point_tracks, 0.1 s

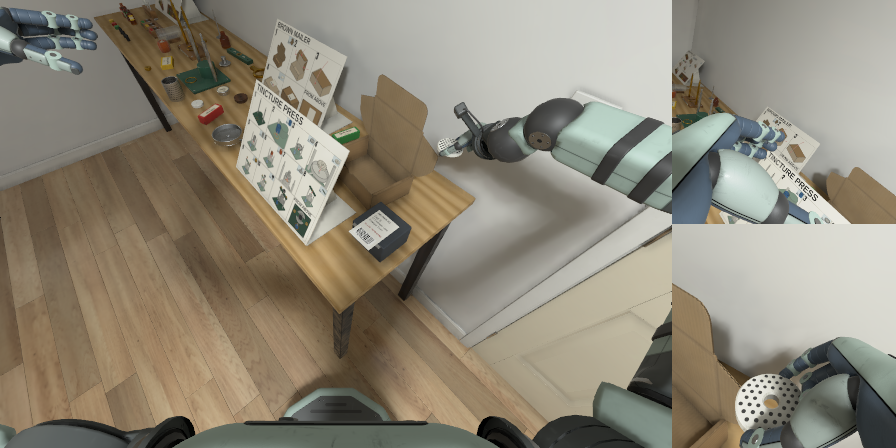R 269 -181 650, -44 11 89, 71 -57 42, 36, tips 13 5 104, 13 71 105, 5 38 53, -8 36 47. L -318 -220 348, 89 -6 45, 30 81 -50, 81, tips 13 10 103, 18 -89 104, 3 -89 105, -11 -90 102. Base. Head 0 54. Camera 691, 0 -59 -81
0: (501.5, 122.3, 0.543)
1: (444.7, 150.4, 0.638)
2: (457.8, 139.3, 0.662)
3: (0.013, 0.005, 0.104)
4: (0.013, 0.071, 0.105)
5: (0.005, 0.038, 0.053)
6: (-0.008, 0.036, 0.047)
10: (-72.6, 18.4, 0.294)
11: (70.4, 66.3, 0.322)
12: (83.1, 25.9, 0.373)
13: (0.013, 0.010, 0.103)
14: (0.018, -0.089, 0.104)
15: (0.003, -0.089, 0.105)
16: (-0.011, -0.090, 0.102)
base: (0.000, 0.000, 0.000)
head: (0.000, 0.943)

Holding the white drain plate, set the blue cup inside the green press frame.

0: (501.4, 122.2, 0.543)
1: (446.6, 148.8, 0.641)
2: (456.0, 140.7, 0.658)
3: (0.014, 0.017, 0.104)
4: (0.014, 0.060, 0.104)
10: (-72.5, 18.4, 0.294)
11: (70.5, 66.2, 0.322)
12: (83.2, 25.8, 0.373)
base: (0.013, 0.040, -0.061)
head: (0.001, 0.940)
